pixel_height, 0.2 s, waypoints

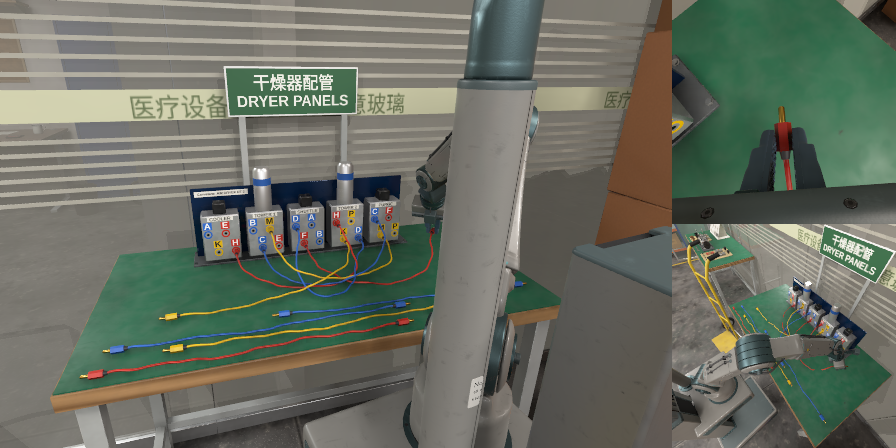R 296 450 1142, 18 86 47, 93 1 -37, 14. Camera 535, 0 36 93, 100 -1 0

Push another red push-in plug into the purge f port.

R422225097499474500487
